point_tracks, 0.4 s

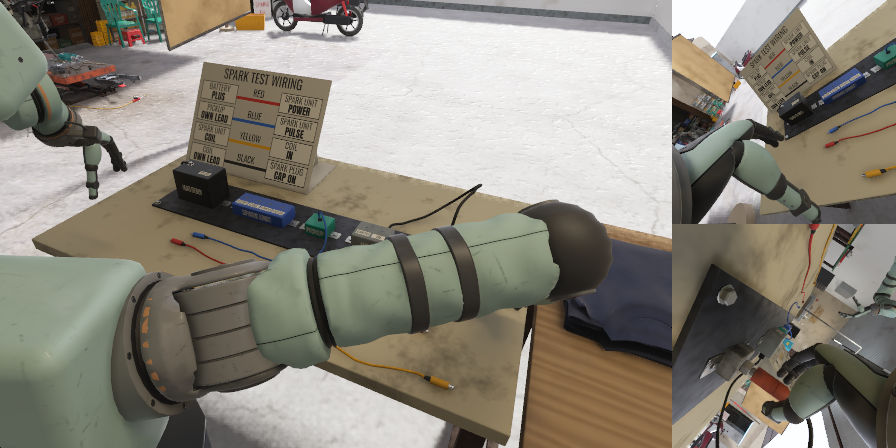R 225 32 822, 5 -33 94, -100 -5 4, 34, tips 13 16 104, 18 62 105, 3 63 106. L -398 -78 722, -2 82 57, -3 57 -82, 81, tips 13 10 103, 18 -89 104, 3 -90 105. Base. Camera 572, 1 -82 -57
0: (463.0, 264.9, 0.709)
1: (462.4, 239.6, 0.821)
2: (434.7, 238.3, 0.823)
3: (0.013, 0.016, 0.104)
4: (0.018, 0.062, 0.105)
5: (0.003, 0.063, 0.106)
10: (84.2, 111.0, 0.654)
11: (91.7, 192.9, 0.681)
12: (119.8, 165.2, 0.764)
13: (0.013, 0.010, 0.103)
14: (0.018, -0.089, 0.104)
15: (0.003, -0.090, 0.105)
base: (0.000, 0.000, 0.000)

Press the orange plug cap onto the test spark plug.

0: (463.2, 265.3, 0.708)
1: (462.0, 239.9, 0.820)
2: (435.4, 238.7, 0.822)
3: (0.013, 0.018, 0.104)
4: (0.018, 0.060, 0.105)
5: (0.003, 0.060, 0.106)
